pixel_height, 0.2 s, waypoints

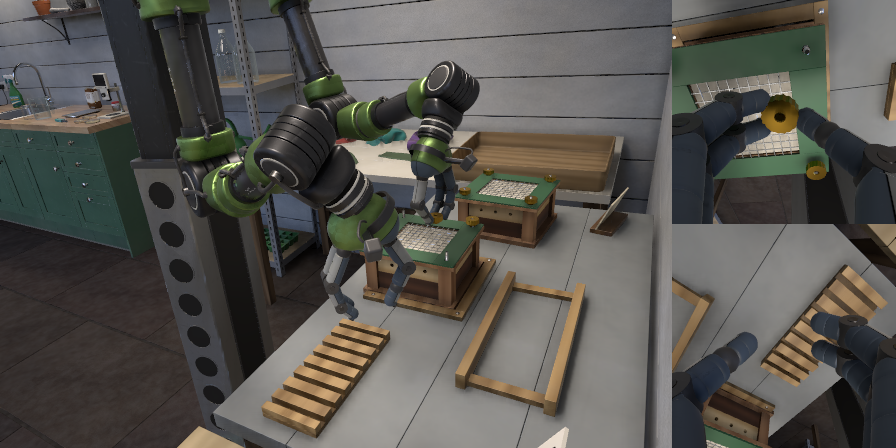R 9 365 561, 0 100 1, -98 0 -20, 39, tips 0 -29 145, 12 28 146, -12 28 146. L 149 380 861, 2 100 4, -71 4 -71, 17, tips 0 16 144, 12 -18 146, -12 -16 145. Base. Camera 565, -4 40 91, 99 10 0

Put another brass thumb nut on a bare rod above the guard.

R369299200500500500501t500500500i500500500m500500500 L436230162499508500485t500477489i500522491m500519492 B500500500
